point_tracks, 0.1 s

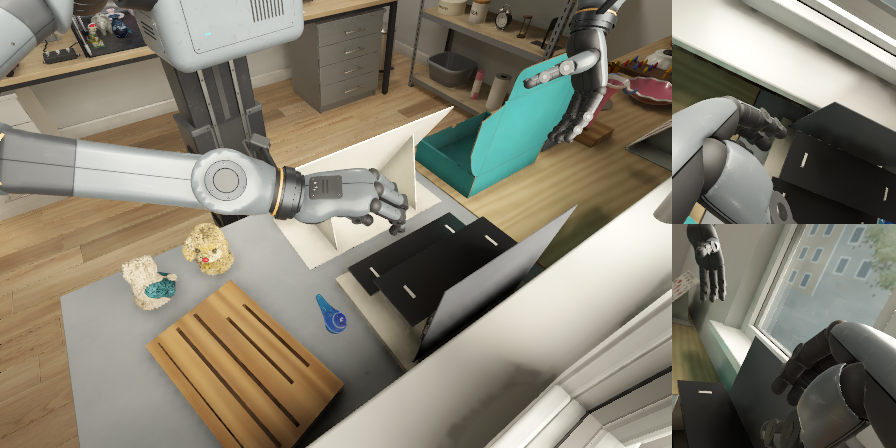R 62 -14 509, 53 40 75, 85 -27 -46, 24, tips 17 27 124, 25 67 125, 6 67 124, -14 67 121. L 371 -199 604, -74 66 16, -67 -69 -27, 96, tips 17 13 122, 29 -106 123, 6 -107 125, -18 -107 121. Base. Camera 665, 0 -68 -73
0: (334.0, 171.5, 0.419)
1: (364.3, 217.5, 0.519)
2: (391.2, 209.0, 0.499)
3: (0.017, 0.027, 0.124)
4: (0.025, 0.067, 0.125)
5: (0.006, 0.067, 0.124)
6: (-0.014, 0.067, 0.121)
10: (607.8, 57.8, 0.586)
11: (531.1, 81.7, 0.589)
12: (565.0, 133.7, 0.620)
13: (0.017, 0.013, 0.122)
14: (0.029, -0.106, 0.123)
15: (0.006, -0.107, 0.125)
16: (-0.018, -0.107, 0.121)
base: (0.000, 0.000, 0.000)

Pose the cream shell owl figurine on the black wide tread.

0: (299.1, 173.4, 0.429)
1: (333.3, 222.8, 0.526)
2: (358.6, 210.9, 0.512)
3: (0.017, 0.026, 0.124)
4: (0.026, 0.067, 0.125)
6: (-0.015, 0.067, 0.121)
10: (607.7, 57.7, 0.586)
11: (531.1, 81.6, 0.589)
12: (565.0, 133.5, 0.620)
14: (0.029, -0.107, 0.124)
